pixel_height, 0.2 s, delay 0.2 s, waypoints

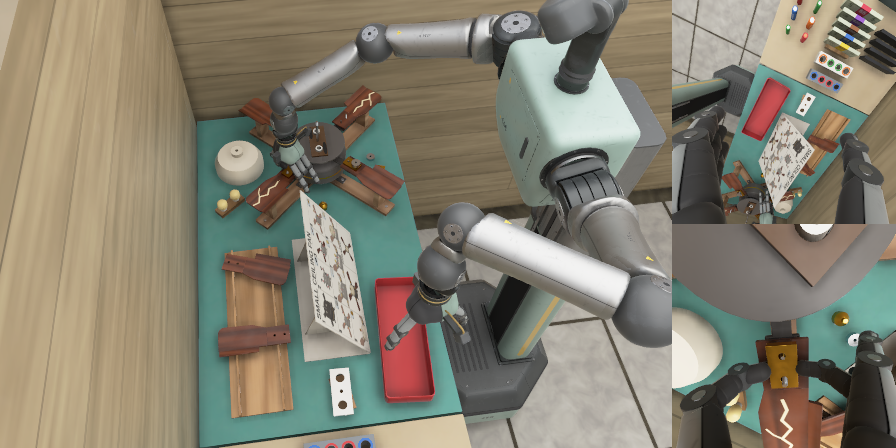R -147 1446 1163, 1 100 1, 80 0 -60, 24, tips 0 -23 128, 23 88 141, 0 19 130, -23 84 143. L 165 1066 476, 0 100 0, -89 0 -46, 126, tips 0 76 145, 23 -74 147, 0 -74 147, -23 -74 147. Base. Camera 1565, 0 83 56, 100 0 0

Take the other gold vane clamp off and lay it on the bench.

R290166144499500499486t500507498i500501500m500487495r500494502 L423326499 B500500500
